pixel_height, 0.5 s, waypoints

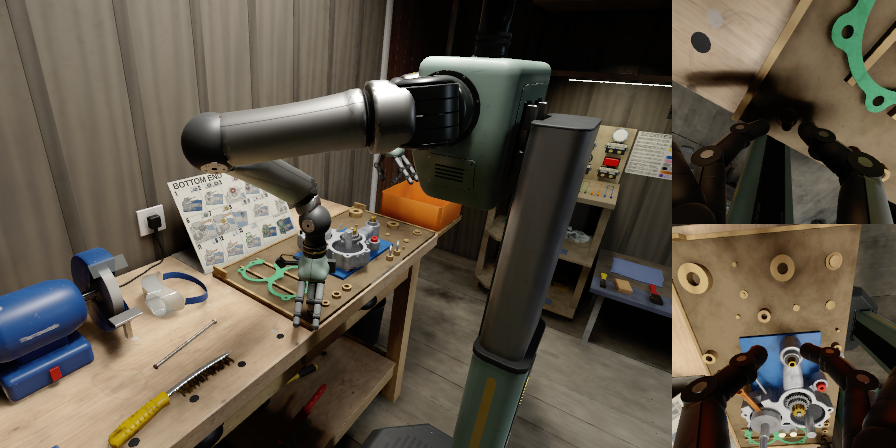R 211 399 1349, 1 100 -1, 80 -1 -60, 30, tips 0 -25 145, 23 102 129, 0 23 146, -23 103 129. L -33 586 816, 1 100 -1, 13 1 99, 26, tips 0 23 145, 23 -102 129, 0 -21 147, -23 -102 129. Base. Camera 632, 2 40 92, 100 -4 0

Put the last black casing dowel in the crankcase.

R388177233500500500501t500500500m500500500r500500500 L313304039500500500499t500500500i500500500m500500500r500500500 B500500500
